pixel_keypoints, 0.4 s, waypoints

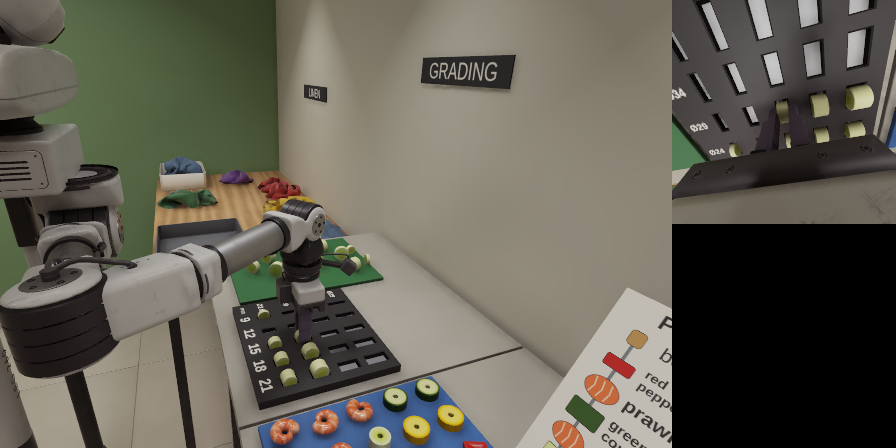R -63 202 752, -3 93 36, 38 34 -86, 14. Base. Camera 492, 3 -93 -36

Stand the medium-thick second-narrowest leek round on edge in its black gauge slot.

R466574500462648506470669494 B500500500
